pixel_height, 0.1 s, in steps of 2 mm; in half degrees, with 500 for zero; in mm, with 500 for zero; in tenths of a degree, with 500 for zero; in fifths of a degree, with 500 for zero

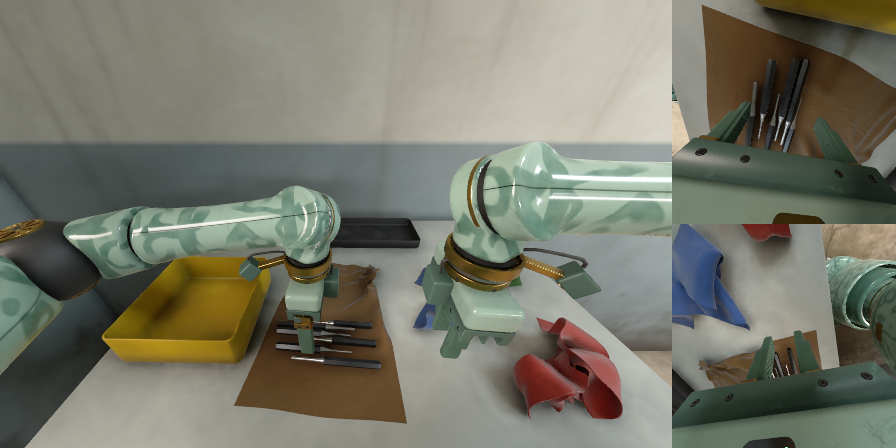R 150 291 181, 0 100 0, -9 0 -100, 28. L -41 356 253, -1 100 0, 8 0 100, 89. Base. Head 0 32. Camera 1243, 0 52 85, 100 0 0

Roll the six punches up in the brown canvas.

R445334476 L327323443500500500515 B500500500 E499500
